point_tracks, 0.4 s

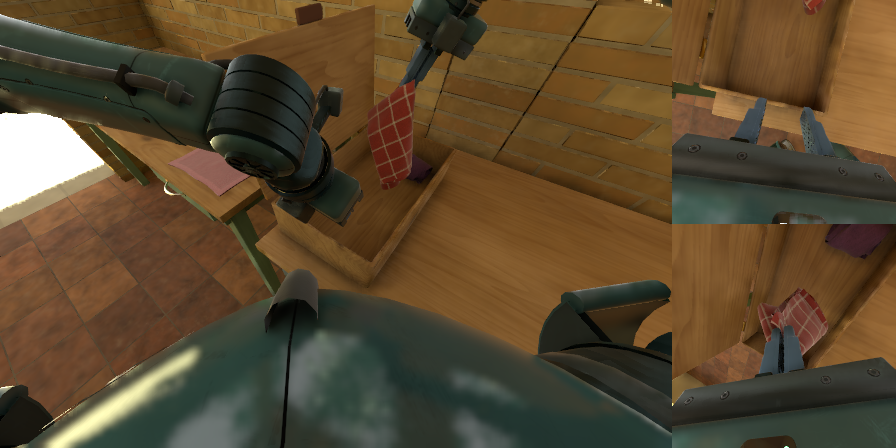R 138 -266 429, -33 48 81, 94 21 26, 3. L -9 -28 357, 19 20 96, 81 51 -27, 44. Base. Head -8 52. Camera 492, 0 -61 -79
0: (455.2, 3.9, 0.331)
1: (402.1, 81.7, 0.426)
2: (412.4, 86.2, 0.432)
10: (305.0, 174.2, 0.242)
11: (345.8, 215.3, 0.349)
12: (313.4, 195.5, 0.366)
base: (0.000, 0.000, 0.000)
head: (-0.140, 0.908)

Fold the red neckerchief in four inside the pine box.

0: (456.0, 4.6, 0.329)
1: (403.8, 83.9, 0.423)
2: (412.1, 85.8, 0.431)
10: (298.0, 177.5, 0.257)
11: (346.9, 210.6, 0.360)
12: (315.8, 192.8, 0.381)
